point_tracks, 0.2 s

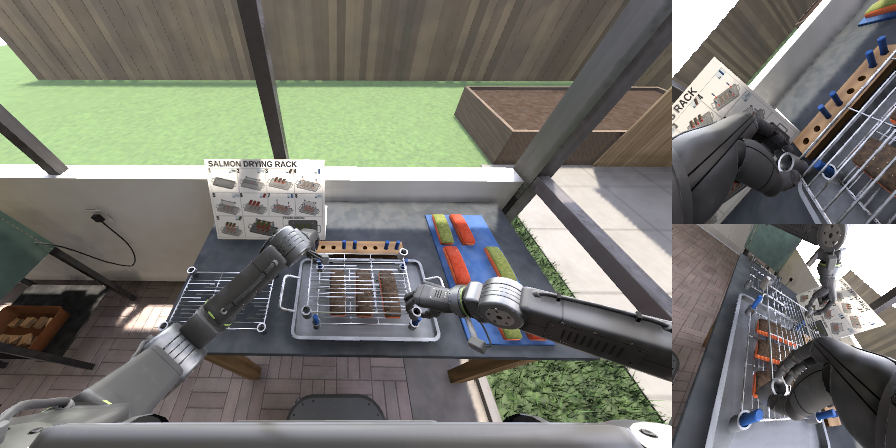R 205 220 565, -5 63 77, -86 -43 29, 17, tips 12 24 104, 20 54 105, 5 53 105, -9 36 47, -18 35 43. L -72 84 686, 0 62 79, -18 77 -61, 18, tips 12 -24 104, 20 -54 105, 6 -55 105, -9 -35 47, -18 -35 43. Base. Head 0 49. Camera 702, 0 -66 -75
0: (434.9, 291.6, 0.473)
1: (423.2, 314.4, 0.560)
2: (409.0, 306.4, 0.571)
3: (0.012, 0.024, 0.104)
4: (0.020, 0.054, 0.105)
5: (0.005, 0.053, 0.105)
6: (-0.009, 0.036, 0.047)
7: (-0.018, 0.035, 0.043)
10: (307.6, 226.7, 0.591)
11: (309.8, 255.7, 0.674)
12: (312.9, 245.2, 0.697)
13: (0.012, -0.024, 0.104)
14: (0.020, -0.054, 0.105)
15: (0.006, -0.055, 0.105)
16: (-0.009, -0.035, 0.047)
17: (-0.018, -0.035, 0.043)
base: (0.000, 0.000, 0.000)
head: (-0.001, 0.849)

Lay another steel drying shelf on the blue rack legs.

0: (443.4, 292.4, 0.478)
1: (427.9, 313.3, 0.567)
2: (419.3, 308.5, 0.574)
3: (0.014, 0.037, 0.100)
4: (0.019, 0.048, 0.104)
5: (0.005, 0.047, 0.102)
6: (-0.009, 0.035, 0.048)
10: (315.4, 228.1, 0.595)
11: (317.5, 254.5, 0.683)
12: (319.2, 248.2, 0.697)
13: (0.014, -0.037, 0.100)
14: (0.019, -0.049, 0.103)
15: (0.005, -0.048, 0.102)
